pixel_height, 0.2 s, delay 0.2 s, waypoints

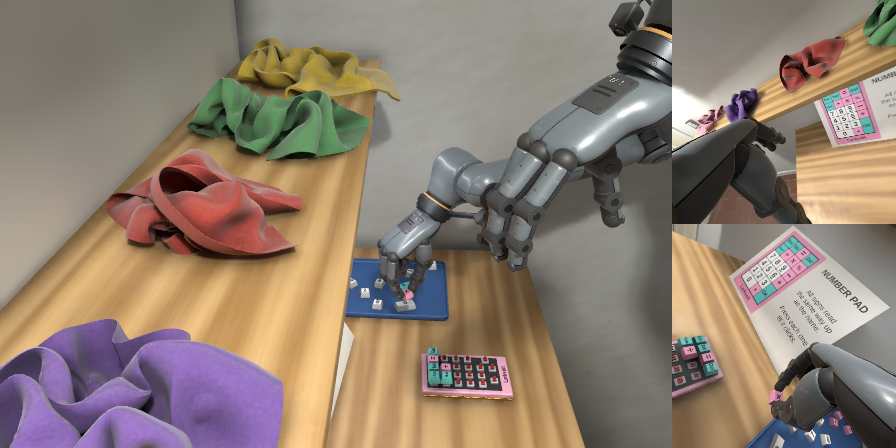R 102 621 931, 0 100 1, -93 0 -37, 3, tips 17 32 123, 25 60 125, 6 44 73, -13 40 64. L 181 262 483, 0 100 0, 95 0 32, 96, tips 17 13 122, 29 -106 123, 6 -107 125, -18 -107 121. Camera 715, -1 47 88, 100 3 0

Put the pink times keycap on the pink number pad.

R410296086501462498497t500502500i500499500m500500500r500500500 L555224454500499500500
